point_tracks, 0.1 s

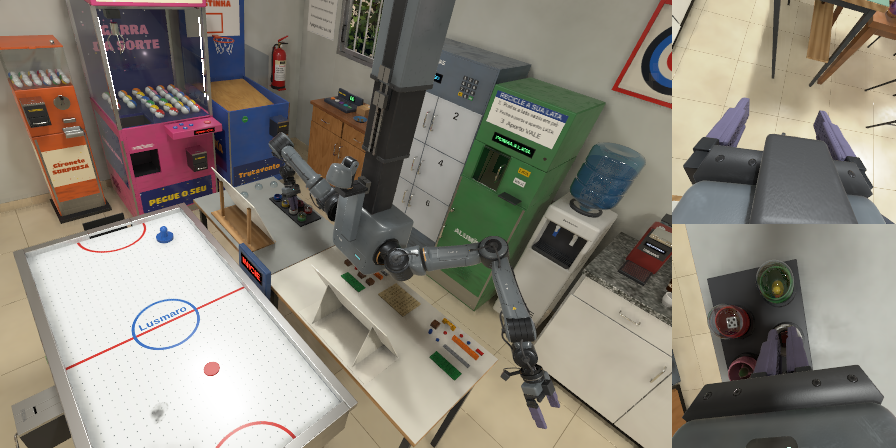R -240 -97 2206, 15 94 32, -75 31 -58, 13. L 667 597 1212, 38 92 4, -73 33 -60, 94. Base. Camera 1322, 13 -79 -60
0: (289.3, 185.7, 2.168)
1: (295.5, 205.2, 2.216)
2: (290.8, 206.8, 2.197)
10: (533.2, 377.9, 1.207)
11: (539.4, 424.0, 1.178)
12: (553.9, 401.4, 1.246)
base: (0.000, 0.000, 0.000)

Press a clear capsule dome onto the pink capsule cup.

0: (289.5, 183.8, 2.160)
1: (296.4, 203.0, 2.212)
2: (290.2, 205.3, 2.186)
10: (533.1, 377.9, 1.207)
11: (539.3, 424.0, 1.178)
12: (553.9, 401.4, 1.246)
